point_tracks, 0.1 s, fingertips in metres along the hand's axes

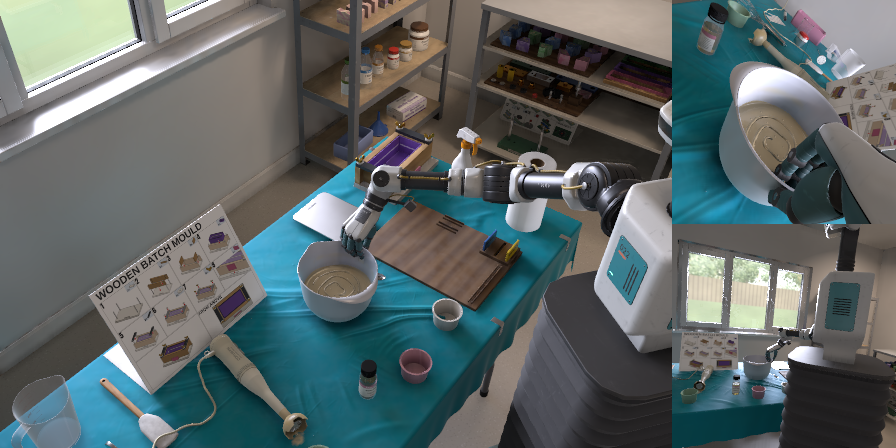R 69 83 1868, -4 78 63, -67 45 -60, 0, tips 16 37 125, 22 49 125, 4 50 124, -12 54 120, -26 57 110. Base. Camera 1434, 0 -74 -67
0: (362.6, 219.1, 1.792)
1: (362.0, 251.2, 1.874)
2: (357.4, 254.6, 1.862)
3 thumb: (0.016, 0.037, 0.125)
4 index: (0.022, 0.049, 0.125)
5 middle: (0.004, 0.050, 0.124)
6 ring: (-0.012, 0.054, 0.120)
7 little: (-0.026, 0.057, 0.110)
base: (0.000, 0.000, 0.000)

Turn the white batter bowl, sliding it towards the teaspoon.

0: (361.6, 219.8, 1.791)
1: (360.8, 252.0, 1.872)
2: (356.1, 255.4, 1.860)
3 thumb: (0.020, 0.075, 0.104)
4 index: (0.019, 0.031, 0.116)
5 middle: (0.005, 0.042, 0.120)
6 ring: (-0.012, 0.053, 0.120)
7 little: (-0.027, 0.055, 0.109)
